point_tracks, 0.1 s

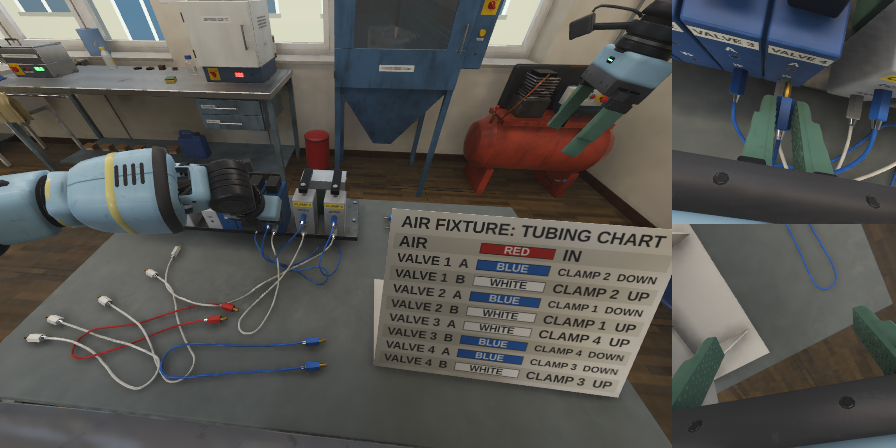R 408 -161 427, -16 66 73, 39 -64 66, 110. L -168 -7 601, 4 26 96, 100 6 -6, 15. Base. Head 5 44. Camera 1371, 0 -72 -69
0: (637.9, 52.8, 0.339)
1: (574.3, 148.3, 0.384)
2: (556.2, 119.3, 0.470)
10: (249.2, 204.1, 0.486)
11: (274.6, 220.7, 0.600)
12: (261.1, 219.8, 0.603)
base: (0.000, 0.000, 0.000)
head: (0.087, 0.768)

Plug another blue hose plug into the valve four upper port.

0: (638.1, 52.8, 0.339)
1: (574.5, 148.3, 0.384)
2: (556.3, 119.3, 0.470)
10: (249.5, 202.3, 0.489)
11: (272.1, 218.7, 0.604)
12: (264.4, 218.1, 0.606)
head: (0.089, 0.766)
